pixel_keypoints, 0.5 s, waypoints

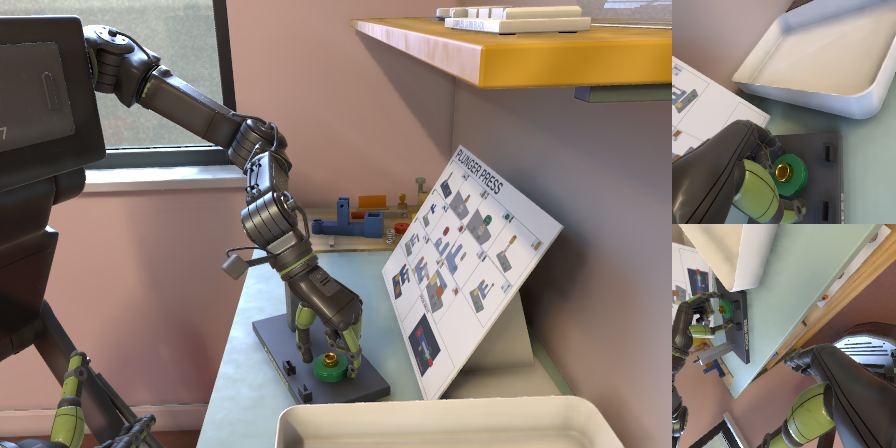R -258 197 614, 5 -52 85, 47 77 44, 96, tips 15 -12 123, 21 106 124, 4 106 125, -13 107 122, -28 104 102. L -9 199 763, 2 93 36, -86 -17 48, 39, tips 15 -10 124, 15 -84 125, 6 -43 74, -10 -40 66, -21 -39 59. Base. Camera 504, -3 -93 -37

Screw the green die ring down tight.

R226881500 L491597497477712470510700527t499495500i500505500m500500500r500500501l500500500 B500500500
